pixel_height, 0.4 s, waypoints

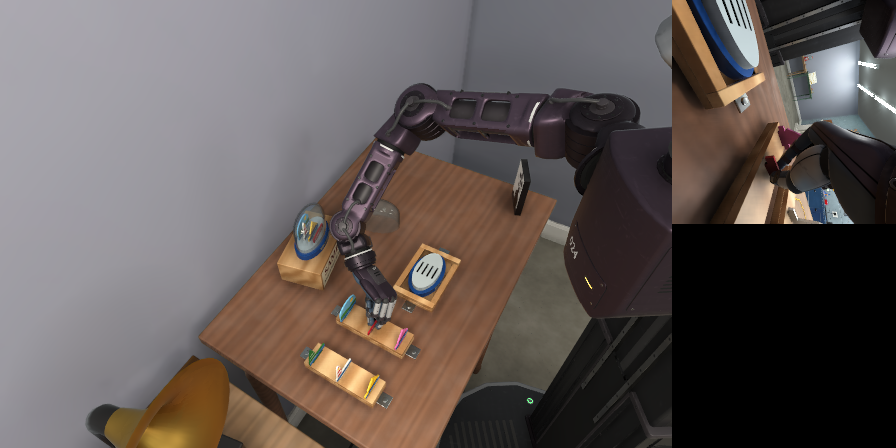R 4 863 483, -24 81 -53, 82 -13 -56, 0, tips 13 32 105, 13 49 106, 5 37 62, -9 34 56, -18 33 50. Base. Camera 901, -6 75 65, 100 9 0

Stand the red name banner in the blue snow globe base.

R374319043t501509498i501493498m500500498r500500498l501500499 B500500500
